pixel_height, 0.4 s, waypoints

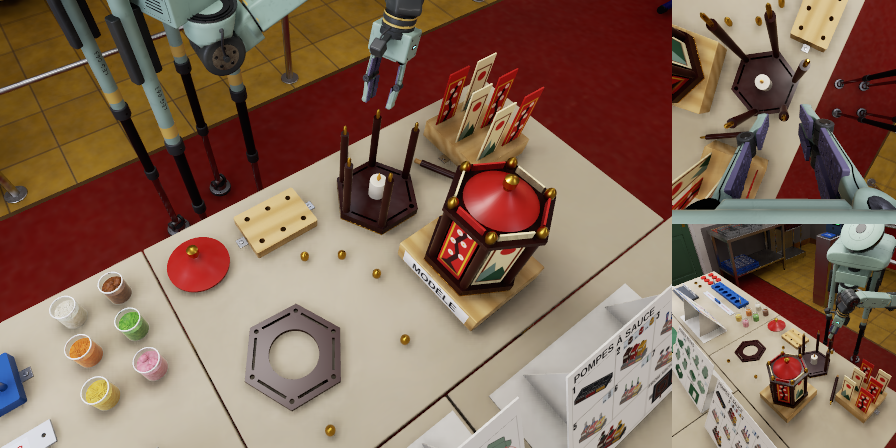R 106 656 759, -13 97 -20, -84 0 55, 39. Base. Camera 902, 1 84 55, 100 -2 0

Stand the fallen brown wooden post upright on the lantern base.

R379101228522503484500
